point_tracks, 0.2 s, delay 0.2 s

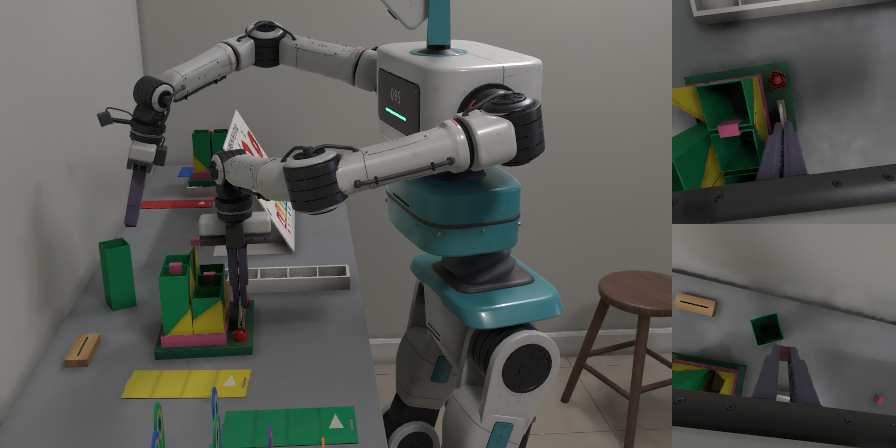R -417 -14 1668, -24 92 30, -12 -34 93, 13. L -181 142 1548, 2 94 34, 100 -5 6, 2. Base. Camera 719, -2 -94 -34
0: (140.7, 160.4, 1.632)
1: (129.9, 218.7, 1.652)
2: (131.7, 213.3, 1.683)
10: (235.3, 238.6, 1.507)
11: (245.1, 297.4, 1.549)
12: (233.6, 298.0, 1.547)
base: (0.000, 0.000, 0.000)

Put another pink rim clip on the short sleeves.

0: (153.6, 165.0, 1.594)
1: (142.7, 224.3, 1.617)
2: (144.8, 219.1, 1.646)
10: (235.4, 238.6, 1.508)
11: (244.7, 297.4, 1.549)
12: (234.0, 298.0, 1.548)
